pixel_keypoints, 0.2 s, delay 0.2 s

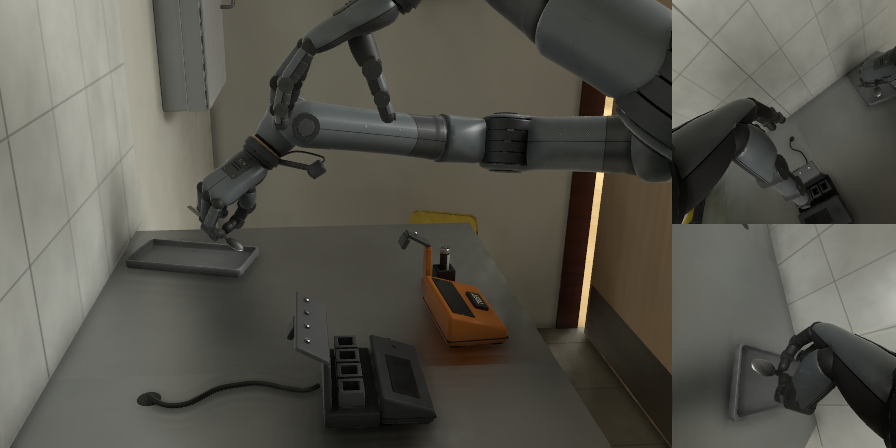R -189 17 1176, -28 80 53, -71 20 -67, 0, tips 17 35 108, 24 52 109, 6 45 64, -14 43 57. L -1 -126 819, 1 94 35, 100 -3 4, 96, tips 17 13 122, 29 -106 123, 6 -107 125, -18 -107 121. Camera 481, -1 -94 -35

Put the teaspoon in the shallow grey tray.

R395423501385512502374516502t502510495i499491493m500500500r500500500 L498167500
